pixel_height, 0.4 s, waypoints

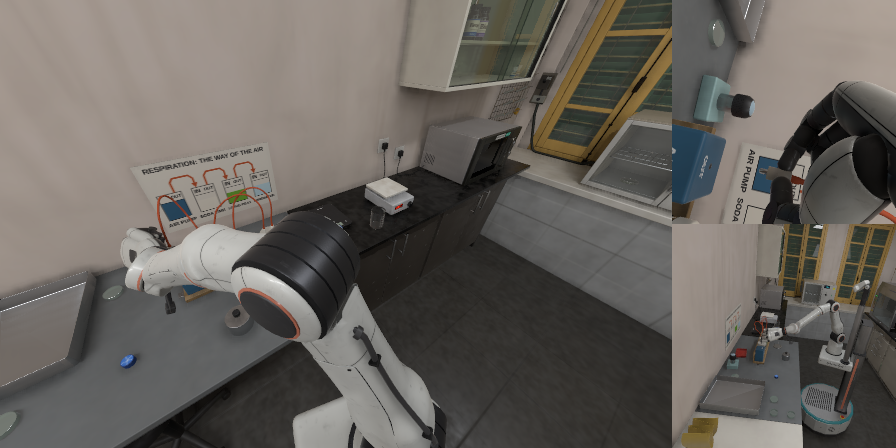R -518 495 515, -6 48 87, -100 -8 -2, 0, tips 25 51 154, 26 79 157, 9 64 89, -14 62 79, -31 60 72. Base. Camera 719, 0 62 79, 100 0 0

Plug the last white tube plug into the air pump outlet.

R178250189496497493500t502513494i502488493m500500500r500500501l501500500 B500500500
